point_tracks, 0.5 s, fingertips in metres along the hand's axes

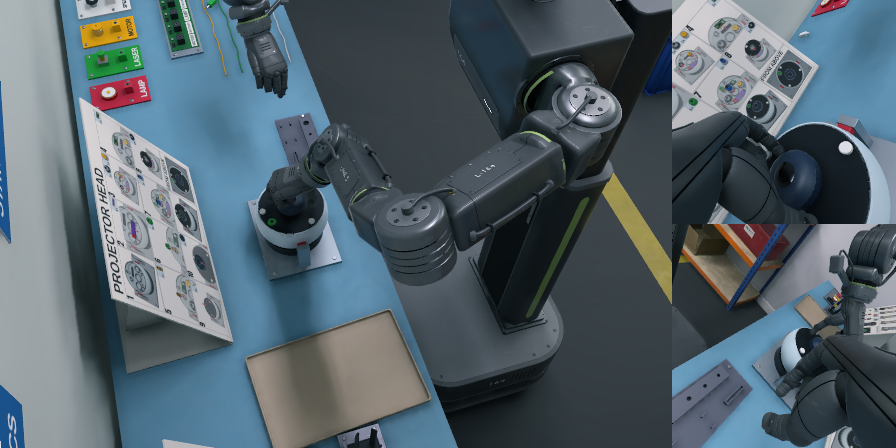R -115 -266 1415, 0 55 83, 45 74 -49, 9, tips 12 24 104, 12 55 106, 5 37 62, -8 34 55, -18 33 50. L -82 -43 1338, 2 55 84, 99 10 -8, 41, tips 12 -3 105, 12 -76 105, 5 -37 57, -9 -36 50, -19 -34 44. Base. Camera 1202, 0 -55 -83
0: (271.4, 39.8, 1.314)
1: (272.7, 81.8, 1.422)
2: (278.9, 91.6, 1.407)
3 thumb: (0.012, 0.024, 0.104)
4 index: (0.012, 0.055, 0.106)
5 middle: (0.005, 0.037, 0.062)
6 ring: (-0.008, 0.034, 0.055)
7 little: (-0.018, 0.033, 0.050)
10: (285.9, 159.1, 1.238)
11: (307.0, 201.2, 1.335)
12: (274.3, 198.2, 1.340)
13 thumb: (0.012, -0.003, 0.105)
14 index: (0.012, -0.076, 0.105)
15 middle: (0.005, -0.037, 0.057)
16 ring: (-0.009, -0.036, 0.050)
17 little: (-0.019, -0.034, 0.044)
base: (0.000, 0.000, 0.000)

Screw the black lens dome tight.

0: (271.0, 39.6, 1.316)
1: (272.4, 81.7, 1.423)
2: (278.5, 91.4, 1.409)
7 little: (-0.018, 0.033, 0.049)
10: (286.2, 158.1, 1.238)
11: (298.1, 186.8, 1.353)
12: (281.7, 210.8, 1.323)
13 thumb: (0.013, -0.003, 0.105)
14 index: (0.012, -0.075, 0.105)
15 middle: (0.005, -0.037, 0.062)
16 ring: (-0.008, -0.033, 0.055)
17 little: (-0.017, -0.033, 0.050)
